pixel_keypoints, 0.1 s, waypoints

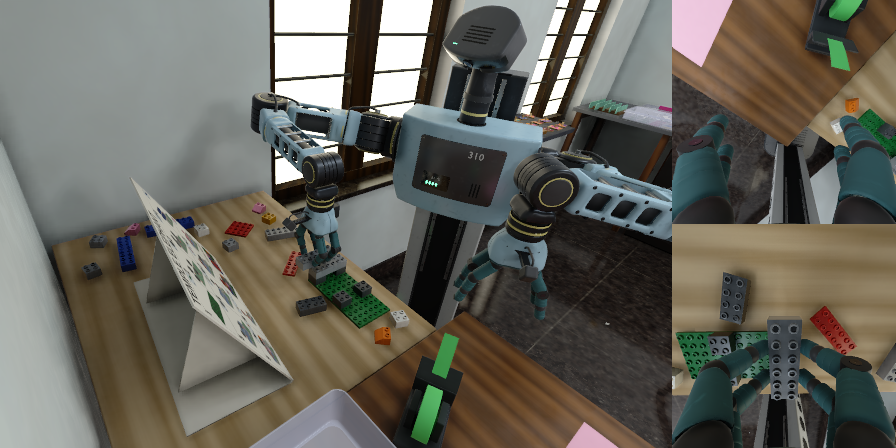R -46 73 896, -9 83 54, -63 -47 62, 25, tips 18 -20 130, 19 21 130, -19 21 130, -19 -20 130. L 282 126 660, -7 84 53, -97 -20 17, 112, tips 19 66 131, 19 -66 131, -19 -66 131, -19 66 131. Base. Camera 624, 8 -84 -53

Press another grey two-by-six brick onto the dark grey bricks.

R518505467517576473509565464t500523490i500464481m500465481r500535481 L683522500622593500700619501 B500500500
